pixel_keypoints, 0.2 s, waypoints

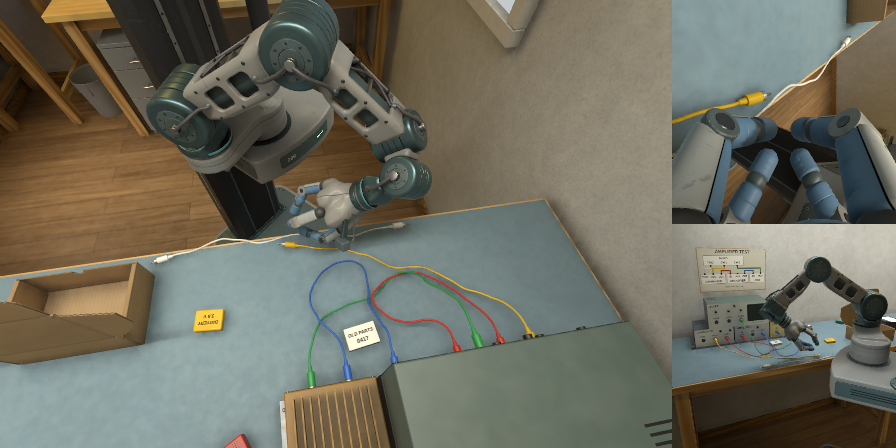R -77 -9 690, -75 26 60, -37 -93 -6, 25, tips 0 -22 158, 22 0 158, 0 22 158, -22 0 157. Base. Camera 664, -1 -53 -85

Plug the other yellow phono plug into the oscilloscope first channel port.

R502474503464510502457485503t500500500i500500500m500500500r500500500 B500500500
